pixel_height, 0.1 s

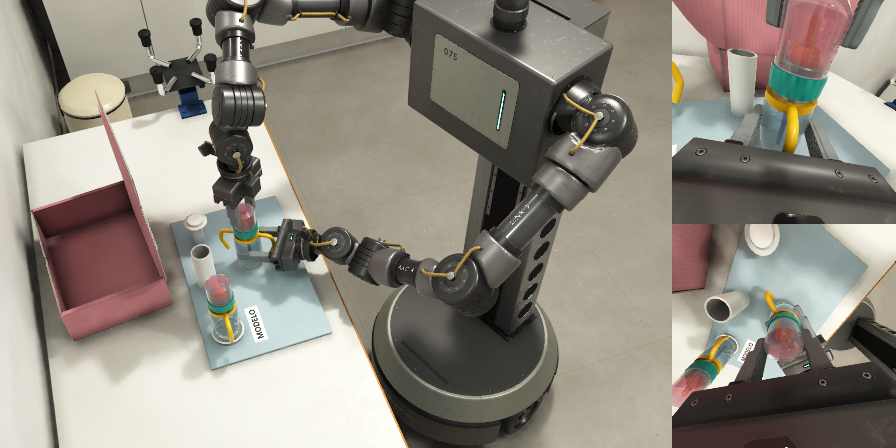R -222 1195 1083, 0 100 0, 46 0 89, 48. L -222 1298 1084, -97 17 19, 20 0 98, 56. Base. Camera 1366, -2 75 66, 100 2 0

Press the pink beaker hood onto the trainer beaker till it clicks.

R242211171500500500518 L248243067500500500522 B500500500
